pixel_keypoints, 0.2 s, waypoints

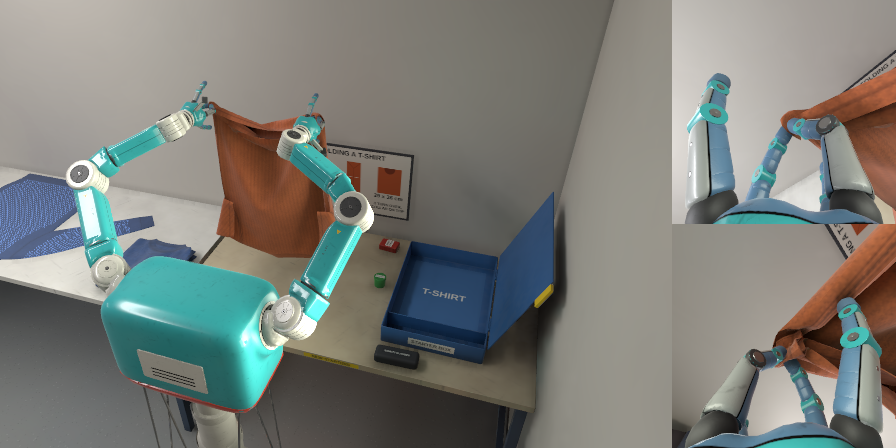R -62 -332 1724, 32 -50 81, -95 -16 27, 0, tips 0 -5 124, 75 0 122, 0 8 123, -75 0 122. L -432 -396 1822, 32 -49 81, 95 18 -26, 0, tips 0 14 120, 76 0 122, 0 4 121, -76 0 122. Base. Camera 1456, -1 -82 -58

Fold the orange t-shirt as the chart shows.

R464368486482348487476347487t500530474i500500500m500463465r500500500 L349345487371328488365326488t500478484i500500500m500532465r500500500 B500500500
